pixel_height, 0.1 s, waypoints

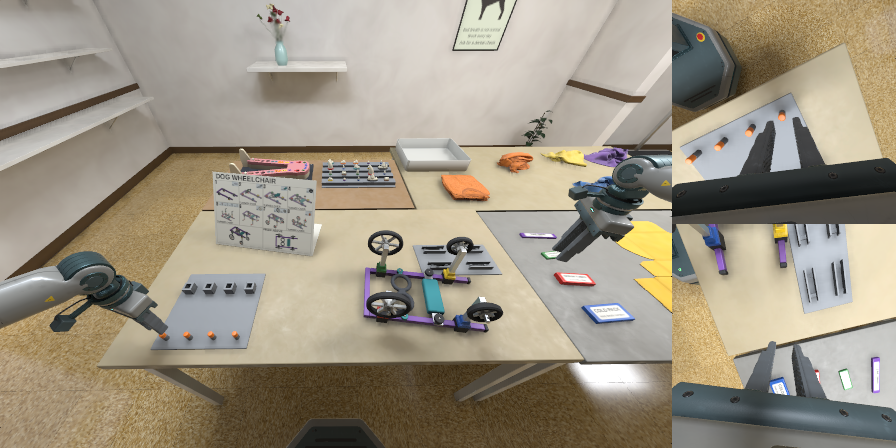R 650 500 416, 0 100 0, 37 0 93, 27. L -507 642 265, 0 100 0, -96 0 29, 30. Base. Head 0 43. Camera 710, 0 68 73, 100 0 0

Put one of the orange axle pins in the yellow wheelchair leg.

R561252210500500501500 L159328051500500500500 B500500500 E502500
